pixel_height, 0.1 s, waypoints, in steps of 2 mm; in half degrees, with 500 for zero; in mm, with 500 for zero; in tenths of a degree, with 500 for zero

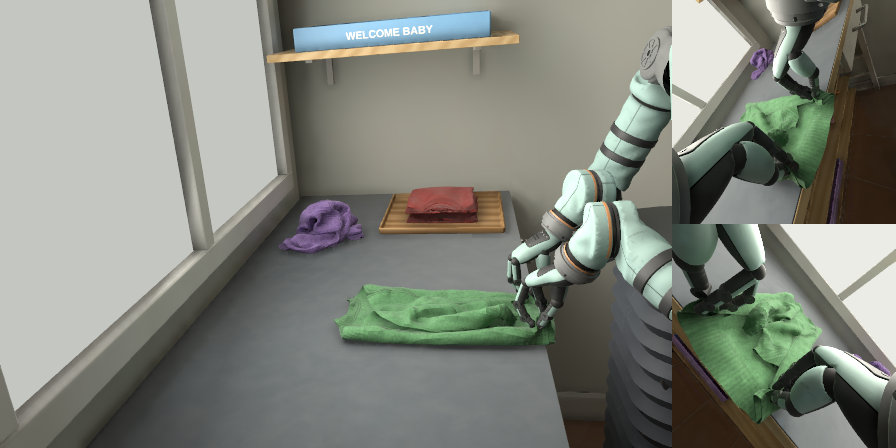R 298 488 965, 0 100 0, -99 0 11, 0, tips 12 33 103, 16 45 105, 3 41 104. L 285 476 837, 0 100 0, 69 0 -72, 0, tips 6 -43 101, 18 -38 104, 3 -55 104. Base. Camera 1290, -3 32 95, 100 9 0

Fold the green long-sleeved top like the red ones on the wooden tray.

R533293400500500501500t503516493i501487494m501495497 L551325403500495501500t509487494i498511494m500502500 B500500500
